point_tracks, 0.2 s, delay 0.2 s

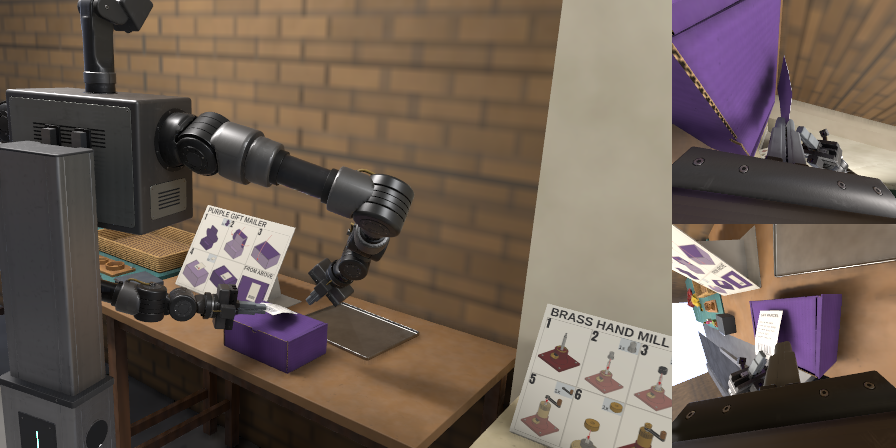R -63 197 1624, -53 53 67, 63 77 -11, 0. L -200 226 1659, 93 10 34, 18 -96 -21, 0. Base. Camera 787, 5 -97 -25
0: (335.3, 276.6, 1.544)
1: (308.7, 295.2, 1.625)
2: (313.4, 301.2, 1.623)
10: (215.2, 305.1, 1.617)
11: (260.7, 304.2, 1.656)
12: (259.5, 311.2, 1.661)
base: (0.000, 0.000, 0.000)

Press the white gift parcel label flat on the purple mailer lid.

0: (315.0, 282.0, 1.618)
1: (290.4, 299.6, 1.699)
2: (295.1, 305.5, 1.696)
10: (215.3, 314.6, 1.622)
11: (260.5, 313.2, 1.663)
12: (259.3, 320.3, 1.667)
